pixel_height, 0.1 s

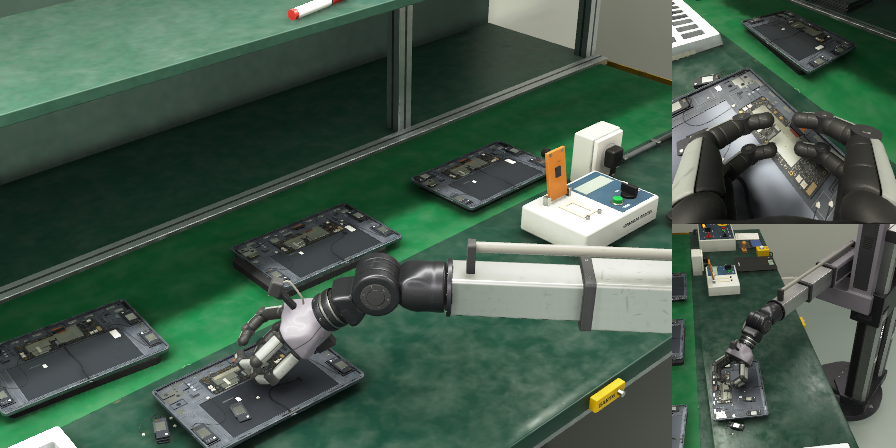R -157 943 1256, -81 58 8, 5 -6 100, 17, tips 18 -17 131, 18 16 130, -18 18 131, -18 -16 130. Camera 978, -1 49 87, 100 2 0

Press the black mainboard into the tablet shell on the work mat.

R243354041500500499499t500500499i500500500m500499501r500496504
